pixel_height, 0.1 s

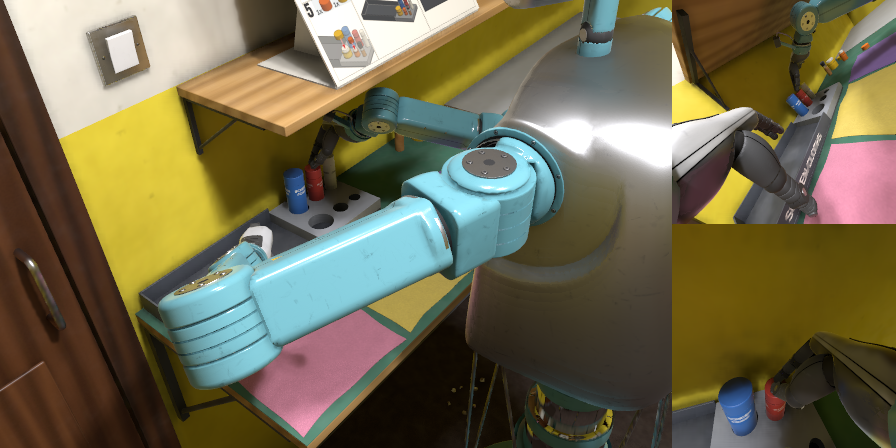R -108 692 1158, -59 81 -9, -17 -1 99, 0, tips 15 37 123, 17 53 126, 6 43 73. L -180 696 817, -3 93 37, 9 37 -92, 96, tips 15 12 123, 21 -106 124, 4 -106 125. Base. Camera 813, -5 60 80, 100 9 0

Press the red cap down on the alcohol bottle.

R314163114500500499500t499498501i500501500m500500501 L266269117 B500500500
